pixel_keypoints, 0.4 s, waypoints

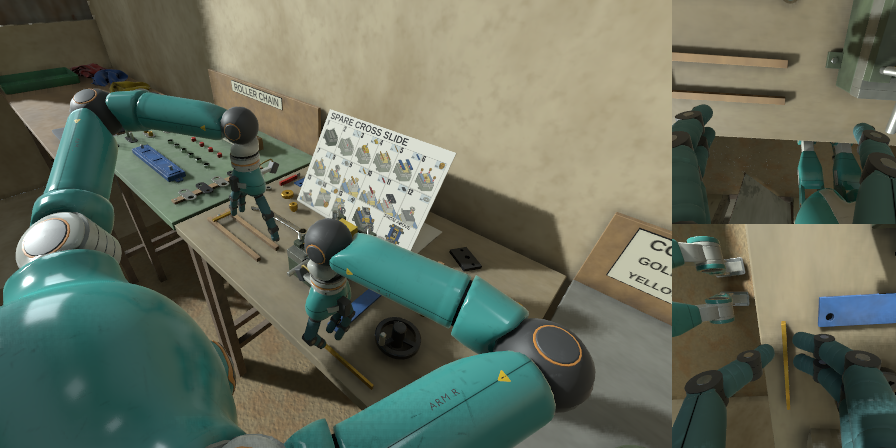R -15 214 650, -2 80 60, 70 -43 58, 17, tips 0 -18 146, 12 16 146, -12 16 146. L -193 -7 809, -2 79 61, 73 43 -54, 126, tips 0 75 145, 12 -73 147, -12 -74 147. Base. Camera 1453, 2 -79 -61

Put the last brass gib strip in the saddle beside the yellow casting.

R491620535483688530499668534t500500500i500500501m500500500 Lt500500500i500500500m500501500
